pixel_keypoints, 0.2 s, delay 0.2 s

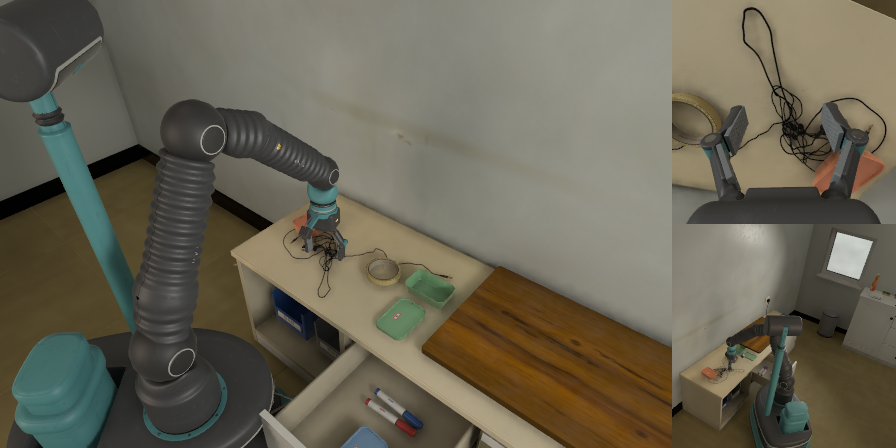R -29 74 1251, 2 83 55, -92 -21 34, 80. Camera 1282, -4 -79 -61

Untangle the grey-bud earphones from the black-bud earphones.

R487466527505532521470516527
